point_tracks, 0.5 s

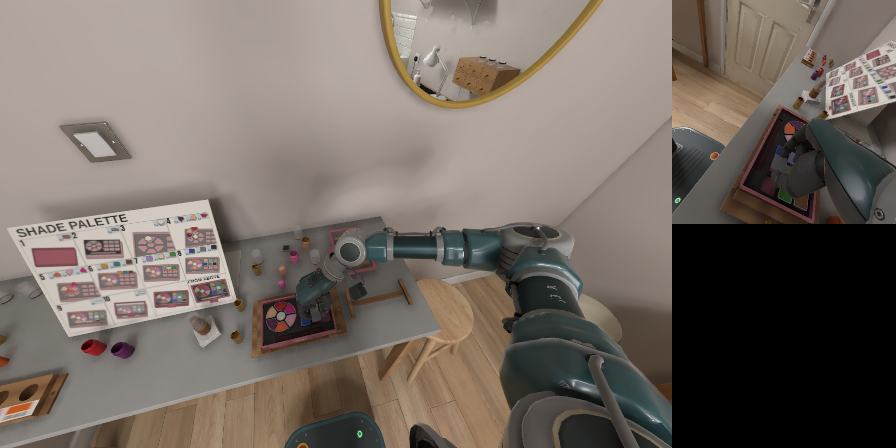R -54 235 579, 4 82 56, -97 15 -16, 10, tips 15 28 124, 15 63 125, 6 44 71, -10 40 63, -21 40 57. Base. Camera 628, 0 -69 -72
0: (309.5, 282.5, 0.511)
1: (319.9, 312.5, 0.581)
2: (308.4, 315.1, 0.576)
3: (0.015, 0.028, 0.124)
4: (0.015, 0.063, 0.125)
5: (0.006, 0.044, 0.071)
6: (-0.010, 0.040, 0.063)
7: (-0.021, 0.040, 0.057)
base: (0.000, 0.000, 0.000)

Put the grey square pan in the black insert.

0: (309.0, 283.8, 0.518)
1: (318.4, 313.4, 0.588)
2: (308.6, 315.4, 0.584)
3: (0.015, 0.031, 0.124)
4: (0.015, 0.060, 0.125)
